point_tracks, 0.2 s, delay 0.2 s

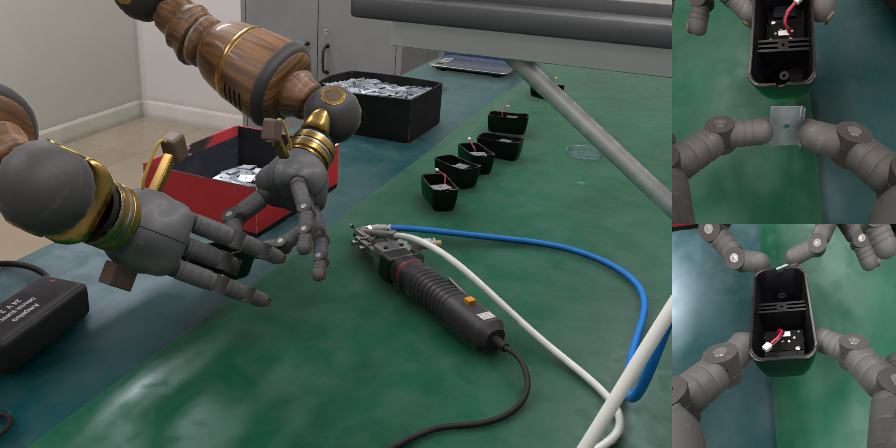R -138 36 825, 40 28 87, 86 22 -46, 34, tips 0 -27 145, 23 78 145, 0 25 146, -23 78 145. L -95 32 905, -39 75 -53, -85 -7 52, 15, tips 0 18 129, 23 -83 143, 0 -14 130, -23 -82 143. Camera 447, 3 -92 -39
0: (133.2, 225.9, 0.721)
1: (184.8, 250.8, 0.838)
2: (224.5, 263.2, 0.813)
3: (0.000, -0.027, 0.145)
4: (0.023, 0.078, 0.145)
5: (0.000, 0.025, 0.146)
6: (-0.023, 0.078, 0.145)
10: (295.6, 175.7, 0.968)
11: (240.6, 249.1, 0.914)
12: (264.4, 251.8, 0.896)
13: (0.000, 0.018, 0.129)
14: (0.023, -0.083, 0.143)
15: (0.000, -0.014, 0.130)
16: (-0.023, -0.082, 0.143)

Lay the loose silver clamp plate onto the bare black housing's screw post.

0: (133.5, 231.0, 0.722)
1: (190.2, 256.8, 0.836)
2: (219.0, 265.9, 0.818)
3: (0.000, -0.014, 0.141)
4: (0.023, 0.078, 0.144)
5: (0.000, 0.006, 0.140)
10: (295.4, 179.9, 0.970)
11: (245.5, 254.1, 0.912)
12: (259.2, 255.7, 0.901)
13: (0.000, 0.014, 0.127)
15: (0.000, -0.008, 0.127)
16: (-0.023, -0.083, 0.143)
